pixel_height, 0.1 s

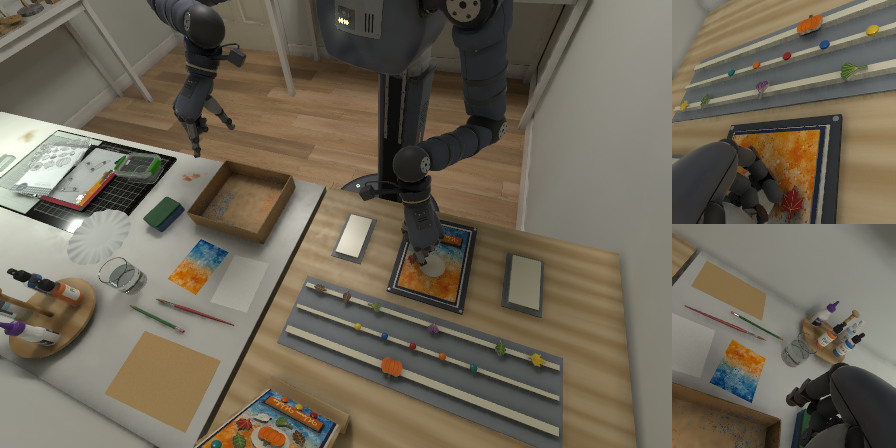R -337 462 567, 0 100 0, -60 0 -80, 65, tips 15 -8 124, 15 99 126, 6 44 74, -10 40 66, -21 39 59. L 111 679 369, -3 99 11, -28 -12 95, 16, tips 17 -25 107, 17 -69 108, 6 -43 74, -10 -40 66, -21 -39 60. Base. Camera 705, -9 83 55, 99 11 0

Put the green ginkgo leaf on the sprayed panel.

R212138242500500500501t500501500i500504499m500500500r500500499l500500500 L401264028495524499499t500500501i500500500m500500500r500500500l500500500 B500500500
